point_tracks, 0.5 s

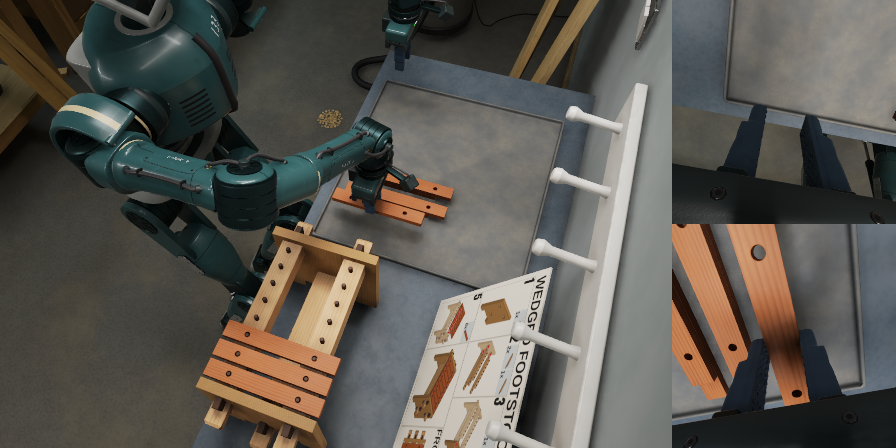R 79 -47 1143, 8 51 86, -38 81 -45, 27. L 151 -373 1223, 7 50 86, -39 81 -44, 30. Base. Camera 1863, -7 -51 -86
0: (371.1, 166.8, 1.040)
1: (376.1, 192.0, 1.153)
2: (368.3, 209.6, 1.132)
10: (403.8, 13.9, 1.119)
11: (397.9, 65.8, 1.212)
12: (405.4, 50.9, 1.234)
base: (0.000, 0.000, 0.000)

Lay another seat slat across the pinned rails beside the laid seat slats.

0: (359.5, 143.7, 0.927)
1: (363.4, 179.7, 1.034)
2: (359.7, 188.0, 1.025)
10: (403.7, 14.0, 1.119)
11: (397.9, 65.8, 1.212)
12: (405.4, 51.0, 1.234)
